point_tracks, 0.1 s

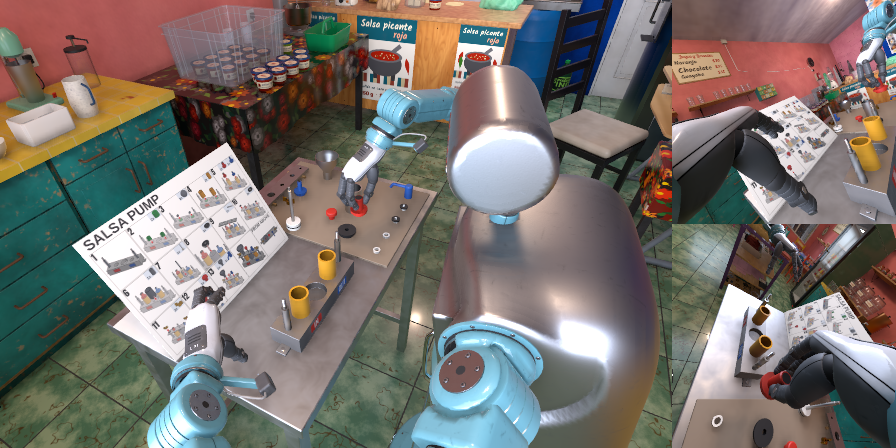R 54 -52 925, 3 77 64, -86 34 -37, 14, tips 15 32 124, 22 60 125, 4 61 125. L -180 170 677, 11 19 98, 42 88 -22, 96, tips 15 12 123, 21 -106 124, 4 -106 125. Base. Camera 730, -3 -77 -63
0: (358.9, 155.1, 0.848)
1: (364.5, 198.3, 0.931)
2: (352.2, 203.0, 0.919)
3: (0.015, 0.032, 0.124)
4: (0.022, 0.060, 0.125)
5: (0.004, 0.061, 0.125)
10: (196.7, 328.3, 0.560)
11: (241.1, 356.0, 0.664)
12: (216.2, 291.8, 0.689)
13: (0.015, 0.012, 0.123)
14: (0.021, -0.106, 0.124)
15: (0.004, -0.106, 0.125)
base: (0.000, 0.000, 0.000)

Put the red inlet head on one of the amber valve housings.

0: (344.5, 164.0, 0.809)
1: (349.3, 210.0, 0.887)
2: (340.9, 212.3, 0.882)
3: (0.017, 0.050, 0.118)
4: (0.021, 0.049, 0.121)
5: (0.005, 0.054, 0.123)
10: (196.5, 328.2, 0.559)
11: (240.9, 355.9, 0.664)
12: (216.0, 291.7, 0.689)
